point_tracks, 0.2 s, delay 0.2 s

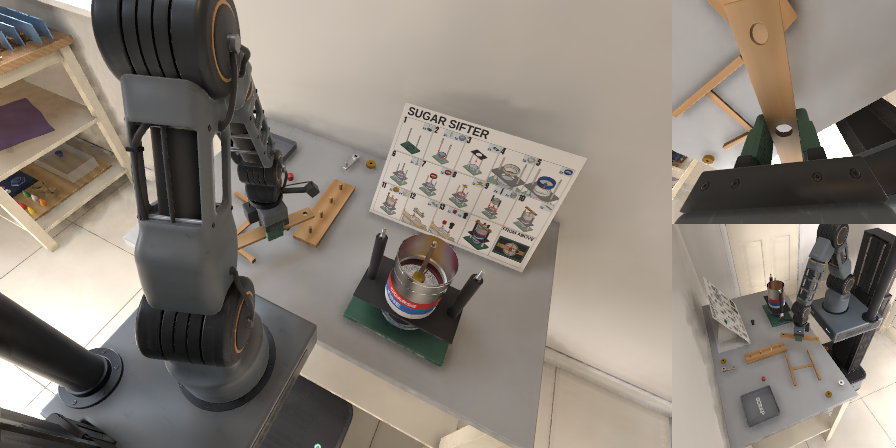R -148 8 791, -5 61 79, 52 69 -51, 31. Base. Camera 741, 5 -62 -78
0: (263.9, 190.4, 0.697)
1: (265.4, 218.9, 0.804)
2: (274.8, 234.5, 0.778)
base: (0.000, 0.000, 0.000)

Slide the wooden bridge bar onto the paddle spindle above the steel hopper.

0: (278.0, 180.7, 0.606)
1: (283.1, 219.5, 0.706)
2: (282.5, 227.4, 0.693)
